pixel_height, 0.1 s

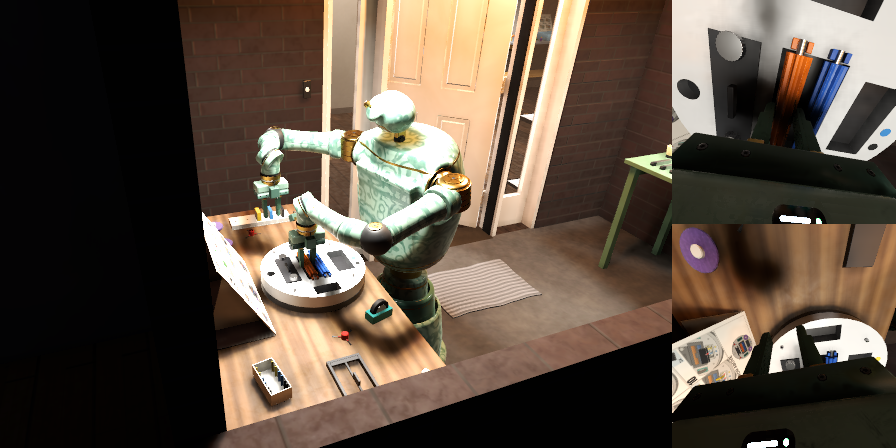R -204 841 1583, 0 100 -1, 90 1 44, 34. L -72 935 1417, 1 100 0, 93 -1 37, 26. Base. Camera 1022, 1 49 87, 100 -3 0

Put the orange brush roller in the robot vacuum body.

R271212181 L306263081500500500474
